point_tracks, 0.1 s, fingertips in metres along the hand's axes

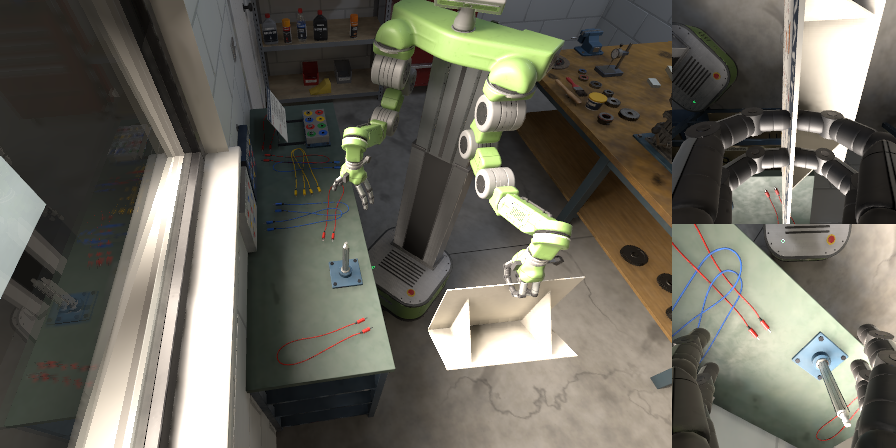R 63 -111 1367, 1 63 78, 77 50 -41, 126, tips 18 -74 147, 18 74 147, -18 74 147, -18 -74 147. L 539 186 1101, 1 63 78, 10 77 -63, 0, tips 18 13 130, 18 -2 129, -18 -2 129, -18 13 130. Base. Camera 1250, -1 -63 -78
0: (352.9, 169.8, 1.274)
1: (336.9, 184.6, 1.397)
2: (367.5, 202.8, 1.337)
3 thumb: (0.018, -0.074, 0.147)
4 index: (0.018, 0.074, 0.147)
5 middle: (-0.018, 0.074, 0.147)
6 ring: (-0.018, -0.074, 0.147)
10: (529.5, 263.0, 1.008)
11: (514.8, 287.7, 1.094)
12: (512.1, 281.9, 1.107)
13 thumb: (0.018, 0.013, 0.130)
14 index: (0.018, -0.002, 0.129)
15 middle: (-0.018, -0.002, 0.129)
16 ring: (-0.018, 0.013, 0.130)
base: (0.000, 0.000, 0.000)

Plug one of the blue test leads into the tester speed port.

0: (352.6, 174.8, 1.291)
1: (336.9, 189.1, 1.415)
2: (367.1, 207.1, 1.355)
10: (526.4, 267.3, 1.025)
11: (512.2, 291.4, 1.111)
12: (509.5, 285.7, 1.124)
13 thumb: (0.018, 0.003, 0.124)
14 index: (0.018, 0.016, 0.112)
15 middle: (-0.018, 0.016, 0.112)
16 ring: (-0.018, -0.004, 0.120)
